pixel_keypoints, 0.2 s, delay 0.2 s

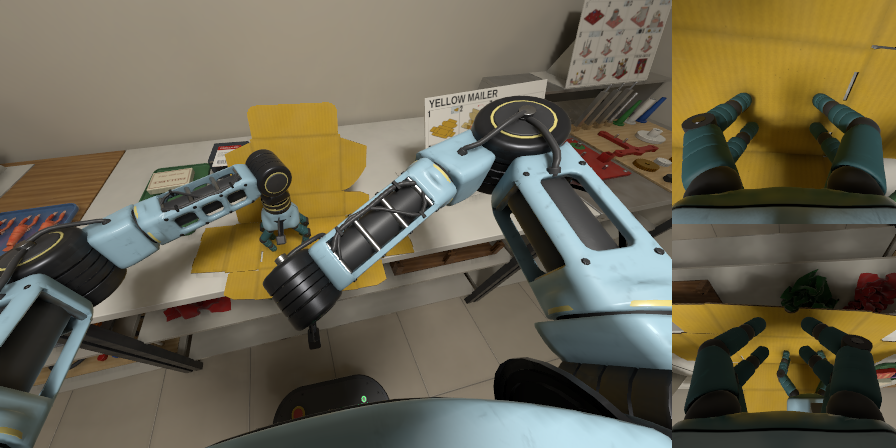R -54 126 466, -8 24 97, -98 14 -11, 36, tips 19 -26 131, 19 25 131, -19 26 131, -19 -26 131. L -128 41 591, -1 61 79, -98 14 -12, 62, tips 19 37 131, 19 -41 131, -19 -38 131, -19 39 131. Base. Head -10 50. Camera 502, 0 -64 -77

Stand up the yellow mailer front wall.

R471591499485585499461591500t500500500i500500500m500501500r500500500 L439450503437502505460497500t500489500i500514500m500511500r500488500 B500500500
